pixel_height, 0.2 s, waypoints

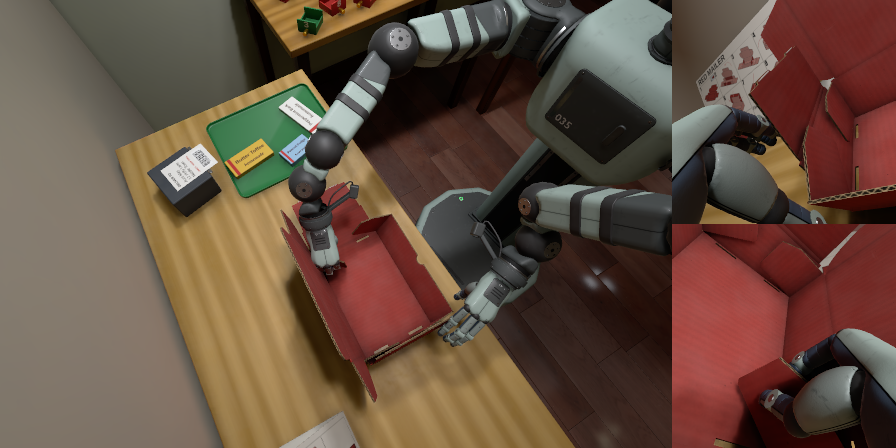R -22 718 215, 12 99 -4, 13 -6 -99, 0, tips 15 35 102, 16 45 105, 3 40 102, -9 36 100. L 204 672 95, -42 88 -22, 48 42 77, 81, tips 12 10 103, 18 -88 105, 3 -90 105, -11 -90 103. Base. Camera 759, -2 92 39, 100 3 0

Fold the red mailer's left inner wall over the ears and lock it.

R336263019505500511500t503530481i500479488m501492496r500500500 L450315085499499500500t500500500i501497499m500500500r500500500 B500500500
